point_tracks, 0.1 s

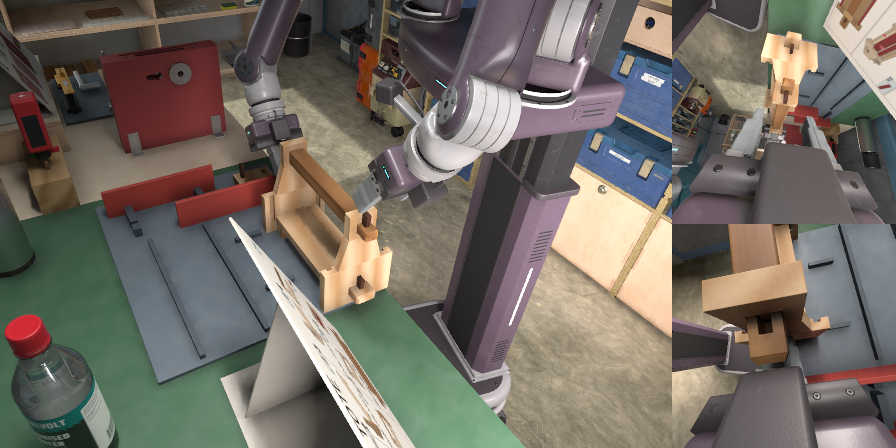R -94 -81 991, 26 96 11, -87 28 -41, 6. L 63 -40 695, -33 30 90, -87 28 -41, 56. Camera 656, 4 -77 -63
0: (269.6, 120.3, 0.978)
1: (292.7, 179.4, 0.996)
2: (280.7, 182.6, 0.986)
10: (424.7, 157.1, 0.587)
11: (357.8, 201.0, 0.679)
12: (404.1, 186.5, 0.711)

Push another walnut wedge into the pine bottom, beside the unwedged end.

0: (270.0, 123.5, 0.982)
1: (291.9, 182.6, 0.998)
2: (282.6, 185.2, 0.990)
10: (424.3, 157.0, 0.587)
11: (357.4, 200.9, 0.679)
12: (403.8, 186.4, 0.711)
